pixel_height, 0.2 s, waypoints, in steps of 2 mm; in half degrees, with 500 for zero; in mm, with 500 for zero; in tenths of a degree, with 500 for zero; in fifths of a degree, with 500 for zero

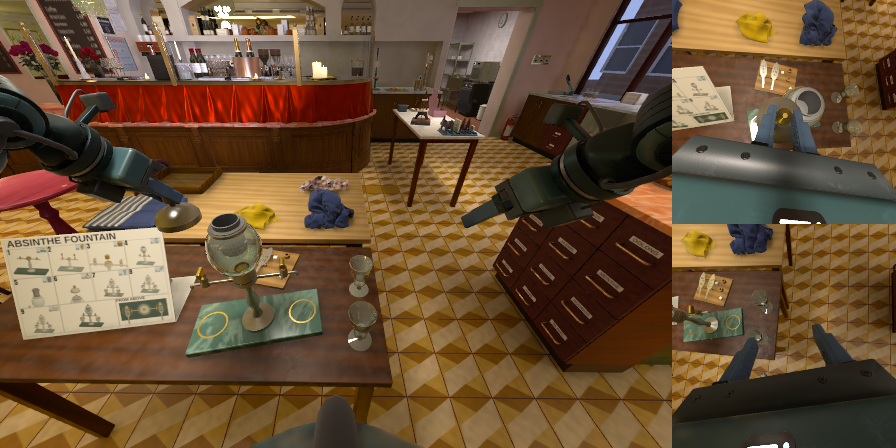R 258 213 315, -15 81 57, 97 0 26, 76. L -308 206 370, 13 79 60, 98 0 -22, 21. Base. Head 0 36. Camera 1439, 0 59 81, 100 0 0

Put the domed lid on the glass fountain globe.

R491215613 L189197615500511499479 B500500500
